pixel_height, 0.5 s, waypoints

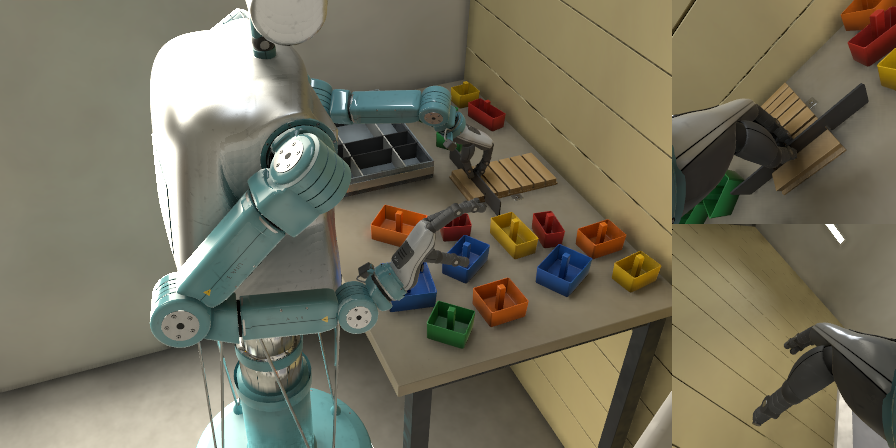R 193 815 983, 94 10 31, 10 -99 3, 96, tips 15 -12 123, 21 106 124, 4 106 125. L 296 1062 1510, 0 100 0, -95 0 -32, 0, tips 15 -39 124, 21 -53 125, 4 -54 125. Base. Camera 1107, -2 62 78, 100 3 0

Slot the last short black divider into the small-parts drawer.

R468233292t500500500i500500500m500500500 L474169052t501492497i499506498m500503499 B500500500
